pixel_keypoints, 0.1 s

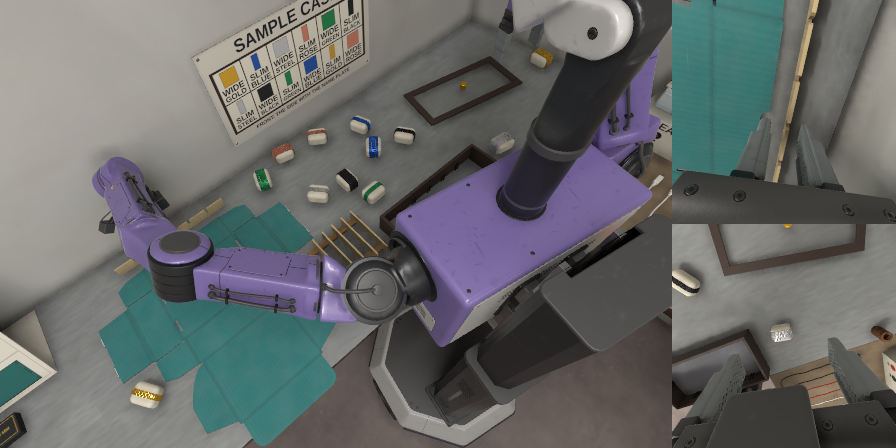R 418 -410 866, 10 50 86, 87 -45 17, 94. L -434 13 962, 9 51 86, -64 -63 44, 30. Base. Camera 846, -10 -50 -86

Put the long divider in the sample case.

R697155500 L306468509327498508335516508 B500500500
